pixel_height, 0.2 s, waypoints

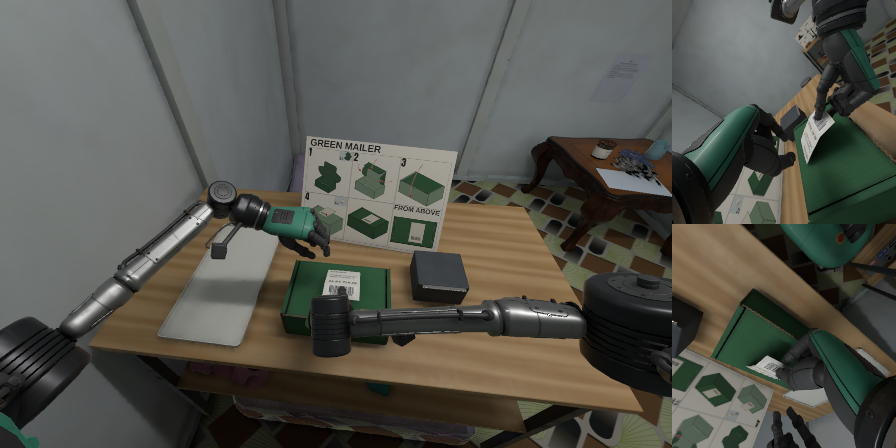R 8 498 319, 9 32 94, -16 94 -31, 0, tips 15 44 124, 17 53 125, 7 45 63, -10 43 56, -22 42 51. L -41 459 393, 43 90 8, -89 42 16, 10, tips 15 -29 124, 15 -64 125, 6 -44 74, -10 -40 66, -21 -39 59. Base. Head 7 41. Camera 636, 0 69 73, 100 1 0

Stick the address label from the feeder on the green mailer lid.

R340295128491500501500t503519492i504480491m500500500r500500500l501499501 L326256168500500500501t500500500i500499499m500500499r500500499l500500500 B500500500
